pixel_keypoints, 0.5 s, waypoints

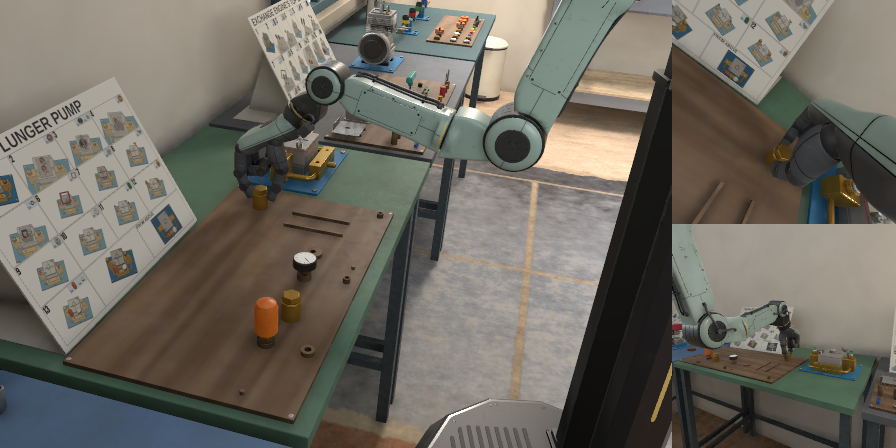R -149 -65 1380, -6 88 48, -97 -17 20, 12, tips 19 33 148, 21 77 150, 8 52 83, -13 49 74. Base. Camera 1458, 6 -88 -48

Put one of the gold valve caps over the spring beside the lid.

R424352494428440496419437494t502516496i502486496m500500494r500501495 B500500500
